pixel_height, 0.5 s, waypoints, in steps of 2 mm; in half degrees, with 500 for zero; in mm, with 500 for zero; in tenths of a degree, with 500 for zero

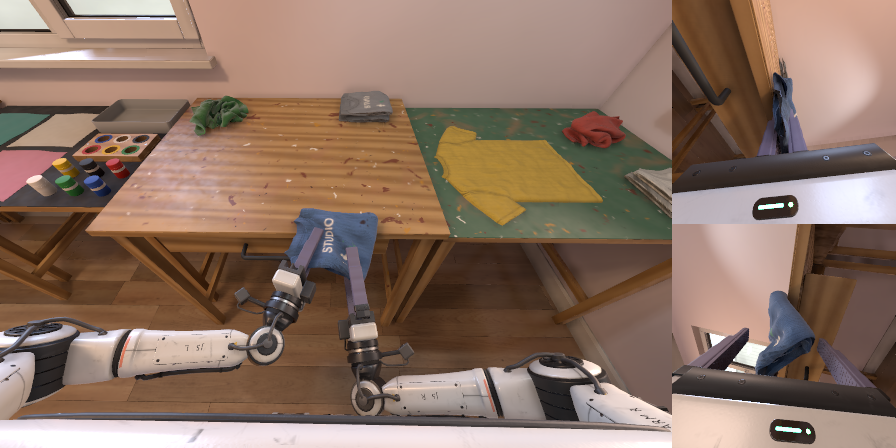R 33 501 291, -12 -20 97, -2 98 20, 128. L -45 473 352, 32 0 95, 0 -100 0, 10. Base. Camera 1304, 0 77 63, 100 0 0

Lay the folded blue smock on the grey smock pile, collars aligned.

R348248410509499502500 L317235416499500499496 B500500500
